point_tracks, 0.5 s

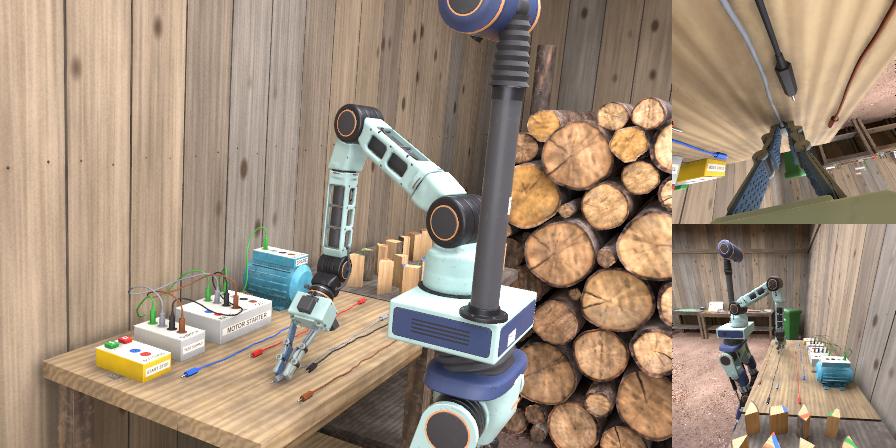R -115 325 1543, -40 78 -48, 87 17 -46, 13. Base. Camera 646, 6 -98 -19
0: (306.1, 322.0, 1.600)
1: (277.7, 365.4, 1.550)
2: (289.9, 369.2, 1.535)
base: (0.000, 0.000, 0.000)

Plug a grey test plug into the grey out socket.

0: (298.2, 282.4, 1.591)
1: (278.6, 330.5, 1.550)
2: (289.6, 332.7, 1.542)
